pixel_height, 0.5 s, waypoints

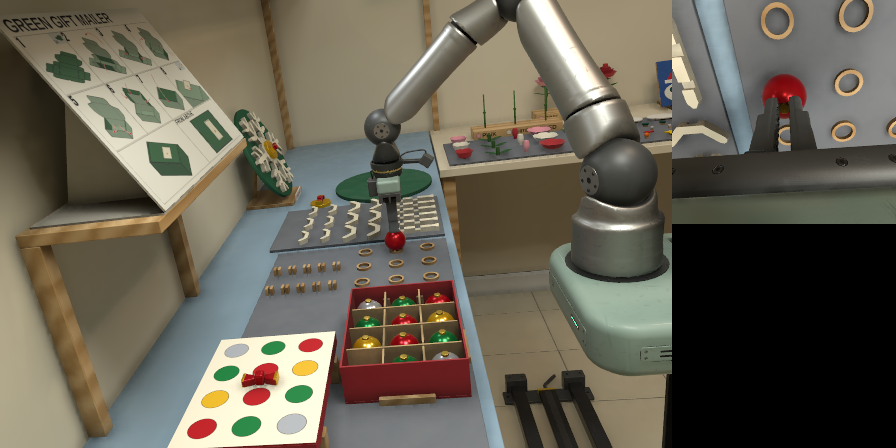R 61 479 1220, 0 100 0, -10 0 -100, 9. Base. Camera 551, -5 35 94, 99 14 0

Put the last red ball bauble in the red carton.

R390208116500500500497
